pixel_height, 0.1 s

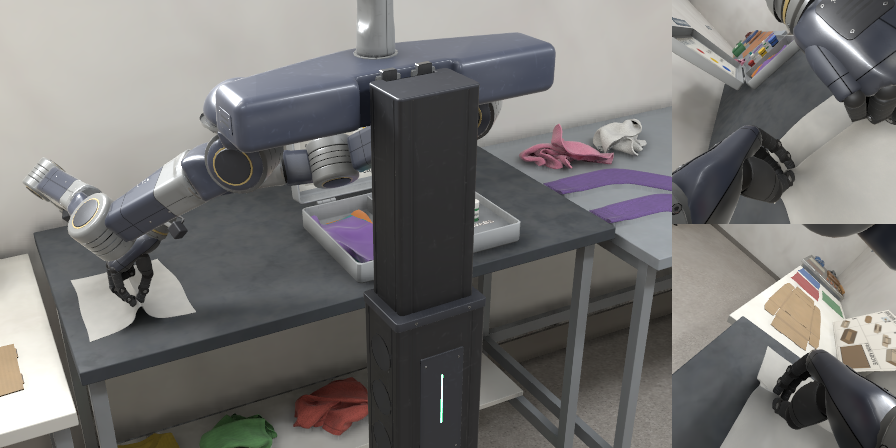R -424 883 1459, -1 100 0, -92 -1 -39, 0, tips 16 35 124, 23 50 124, 7 49 125, -10 42 57, -22 41 52. L -481 885 1610, 1 100 0, -93 1 -38, 0, tips 17 -40 123, 23 -52 124, 3 -46 124, -10 -43 56, -22 -42 51. Base. Camera 924, -2 45 89, 100 3 0

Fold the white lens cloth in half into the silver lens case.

R133297040500500500517t499491500i501517501m499519500r500499505l501498507 L120260042t500486494i499505498m503507496r500500500l501501500 B500500500
